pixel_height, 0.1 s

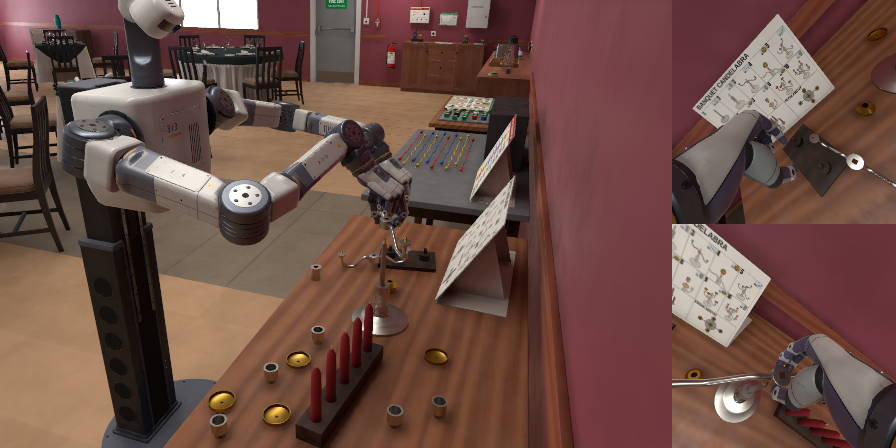R 128 482 1129, 1 100 5, 94 1 -33, 25, tips 16 26 124, 25 67 125, 5 65 125, -10 42 56, -22 42 51. L 194 572 1474, 0 100 0, -87 0 49, 22, tips 15 -21 125, 15 -72 125, 7 -44 74, -10 -40 66, -21 -39 60. Base. Camera 769, 1 40 92, 100 -2 0

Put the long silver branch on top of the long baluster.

R384224275502494500485t502523493i498487496m500491496r500500500l500500500 L395202197t500501500i500499500m500500500r500500500l500500500 B500500500
